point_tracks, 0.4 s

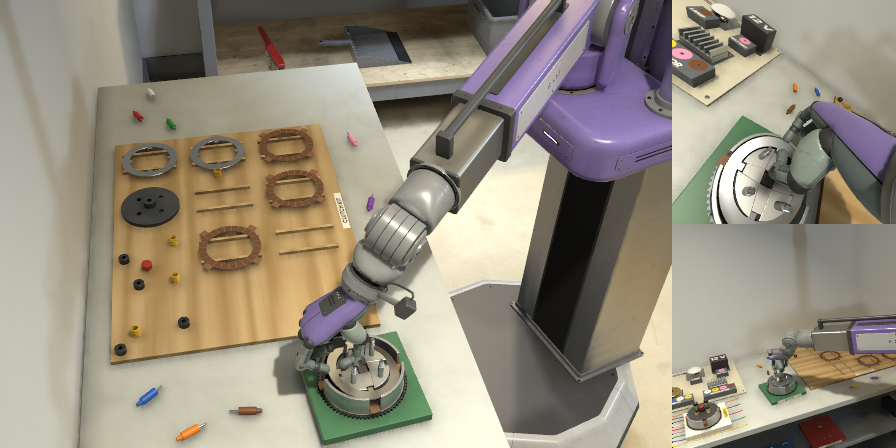R -3 211 1163, 12 82 56, -97 22 -11, 0, tips 18 33 104, 19 60 103, 7 33 72, -8 29 66, -17 31 58. Base. Camera 1847, 0 -74 -67
0: (322.6, 306.9, 1.096)
1: (339.9, 369.2, 1.164)
2: (326.3, 372.5, 1.162)
3: (0.018, 0.033, 0.104)
4: (0.019, 0.060, 0.103)
5: (0.007, 0.033, 0.072)
6: (-0.008, 0.029, 0.066)
7: (-0.017, 0.031, 0.058)
base: (0.000, 0.000, 0.000)

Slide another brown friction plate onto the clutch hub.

0: (322.5, 306.8, 1.096)
1: (346.0, 367.6, 1.165)
2: (320.2, 374.0, 1.161)
3: (0.017, 0.022, 0.105)
4: (0.017, 0.073, 0.105)
5: (0.006, 0.036, 0.087)
6: (-0.008, 0.031, 0.075)
7: (-0.017, 0.031, 0.066)
